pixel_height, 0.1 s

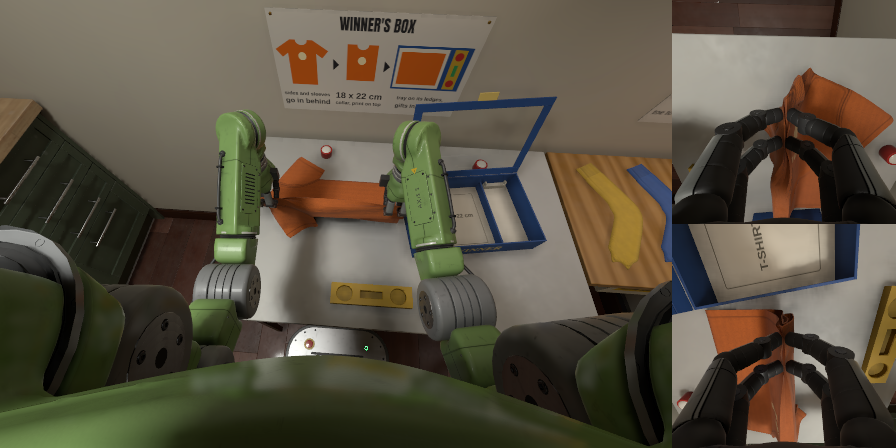R 158 662 378, 0 100 0, -7 0 -100, 0, tips 18 -8 144, 18 8 144, -18 9 144, -18 -8 144. L -188 661 404, 0 100 0, 8 0 100, 1, tips 19 9 145, 18 -8 145, -18 -8 145, -18 8 145. Base. Camera 789, 0 90 44, 100 0 0

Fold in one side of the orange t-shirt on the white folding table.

R393198143t500528481i500461472m500461471r500539471 L268190142500500500499t500471481i500540470m500540470r500460471 B500500500
